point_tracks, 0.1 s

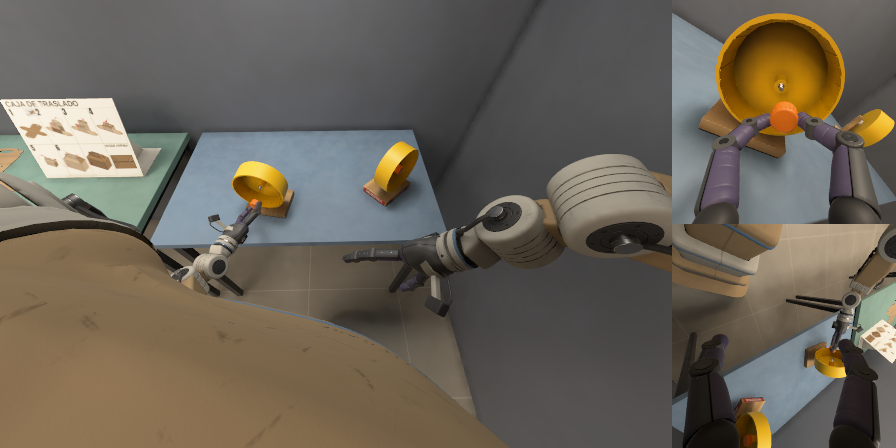R 85 97 440, -54 37 75, -81 -47 -35, 126, tips 0 -74 146, 0 74 147. L -274 -60 757, 30 -74 60, 77 -18 -61, 24, tips 0 21 145, 0 -20 146. Base. Camera 722, 0 -54 -84
0: (431.2, 256.8, 0.350)
1: (404.5, 286.2, 0.466)
2: (349.0, 257.3, 0.414)
3: (0.000, -0.074, 0.146)
4: (0.000, 0.074, 0.147)
10: (233.8, 232.7, 0.685)
11: (257.6, 203.8, 0.743)
12: (250.5, 206.9, 0.770)
13: (0.000, 0.021, 0.145)
14: (0.000, -0.020, 0.146)
base: (0.000, 0.000, 0.000)

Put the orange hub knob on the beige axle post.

0: (431.3, 256.7, 0.350)
1: (404.6, 286.1, 0.466)
2: (349.1, 257.2, 0.415)
10: (237.5, 233.6, 0.696)
11: (254.7, 202.1, 0.749)
12: (250.8, 204.8, 0.769)
13: (0.000, -0.004, 0.133)
14: (0.000, 0.018, 0.125)
